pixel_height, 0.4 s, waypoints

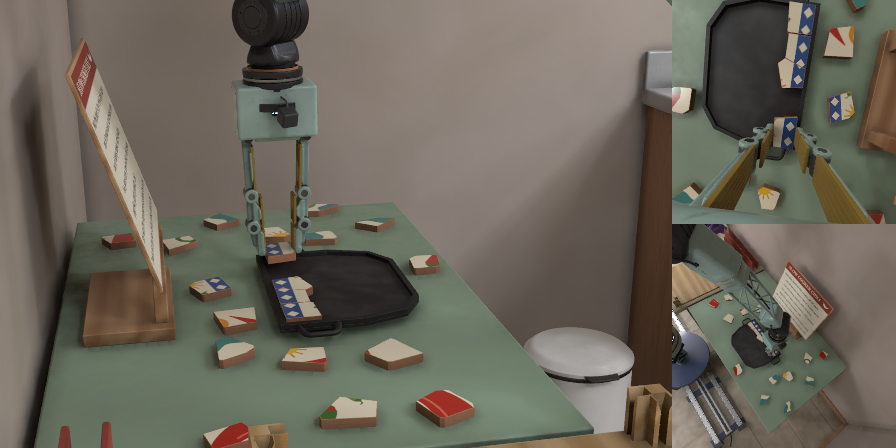R -95 480 1453, 0 100 0, -98 0 -19, 42. Base. Camera 539, 0 30 95, 100 1 0

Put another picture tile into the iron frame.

R277243047500500500495 B500500500
